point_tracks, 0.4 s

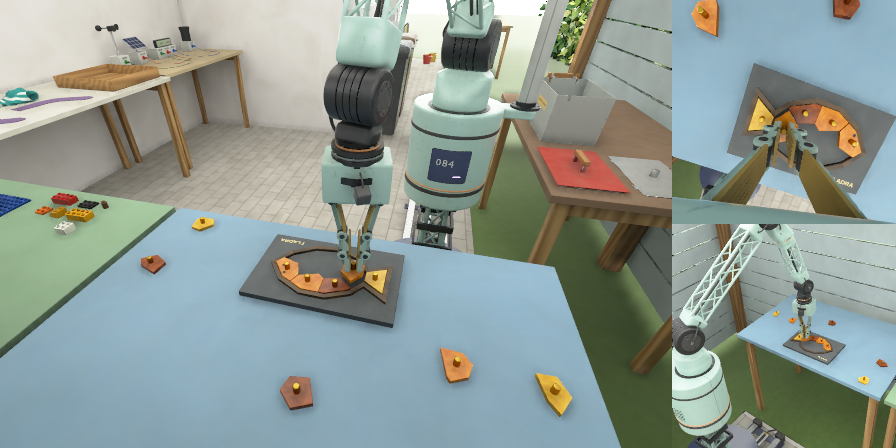R 38 76 720, 0 81 58, -100 -3 5, 11. Base. Camera 546, -1 -82 -58
0: (354.3, 211.6, 0.651)
1: (359.9, 258.8, 0.719)
2: (345.5, 258.3, 0.721)
base: (0.000, 0.000, 0.000)

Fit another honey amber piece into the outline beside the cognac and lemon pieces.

0: (354.0, 216.8, 0.659)
1: (358.7, 263.0, 0.728)
2: (346.1, 262.5, 0.729)
